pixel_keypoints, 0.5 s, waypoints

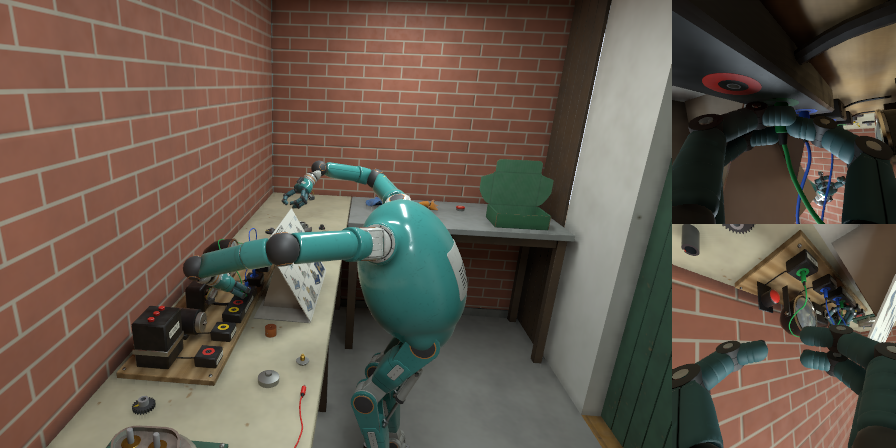R -205 -80 1880, -55 73 -40, 73 19 -66, 26, tips 0 -22 129, 12 21 130, -12 21 130. L -319 229 1488, 43 42 80, -78 -28 56, 0, tips 0 11 129, 12 1 126, -12 -11 130. Base. Camera 752, 4 -95 -31

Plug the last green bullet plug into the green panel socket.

R468442500448470500455472500 L384581500403595501409600498t500504500i500496500m500496500 B500500500
